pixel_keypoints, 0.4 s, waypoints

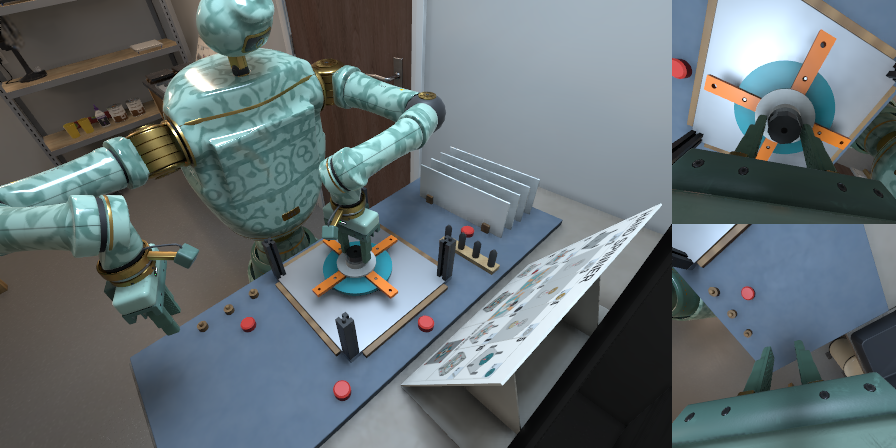R -276 157 574, 14 75 65, 31 59 -75, 30. L 44 62 762, 14 75 65, -77 -33 55, 48. Base. Camera 1452, -13 -75 -65

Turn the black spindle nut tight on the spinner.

R299568500336621500335656500 L512478499513537486524544513 B500500500
